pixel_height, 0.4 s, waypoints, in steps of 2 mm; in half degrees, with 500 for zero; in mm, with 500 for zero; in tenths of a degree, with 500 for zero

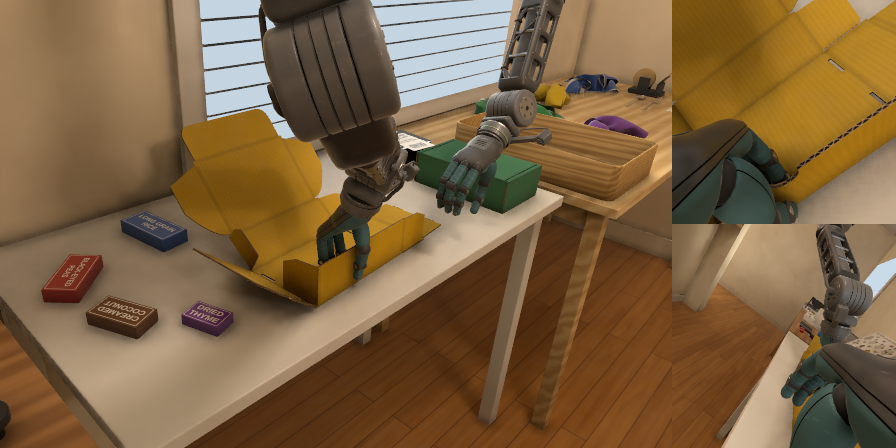R 259 440 942, -21 95 -23, -63 -31 -72, 72, tips 15 3 125, 21 90 125, 4 91 125, -13 91 122. L 51 509 807, 23 95 -19, 72 -30 -63, 0, tips 16 -42 122, 21 -54 123, 4 -55 122, -12 -54 121. Base. Camera 1271, 2 46 89, 100 -4 0

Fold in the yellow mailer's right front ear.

R459217402500499500501t500500500i500501500m500500500r500500500 L353279377498500500500t503474486i499513495m500504499r501503499 B500500500
